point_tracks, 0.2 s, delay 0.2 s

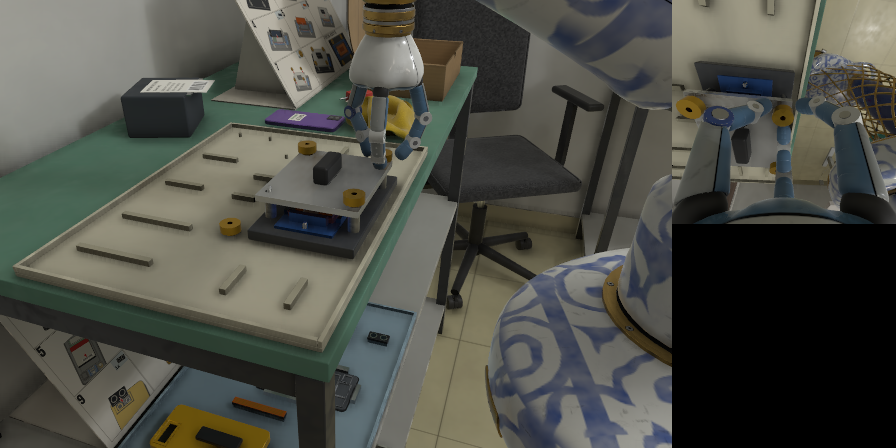R 62 -95 703, 1 86 51, 72 34 -60, 32, tips 0 -24 147, 21 12 146, -21 12 146. Base. Camera 1208, -1 -86 -51
0: (386.2, 56.4, 0.643)
1: (367.5, 145.1, 0.719)
2: (398.6, 155.7, 0.688)
3: (0.000, -0.024, 0.147)
4: (0.021, 0.012, 0.146)
5: (-0.021, 0.012, 0.146)
base: (0.000, 0.000, 0.000)

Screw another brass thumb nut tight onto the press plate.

0: (385.9, 56.5, 0.642)
1: (362.3, 151.7, 0.700)
2: (402.4, 149.1, 0.706)
3: (0.000, -0.025, 0.147)
4: (0.021, 0.012, 0.147)
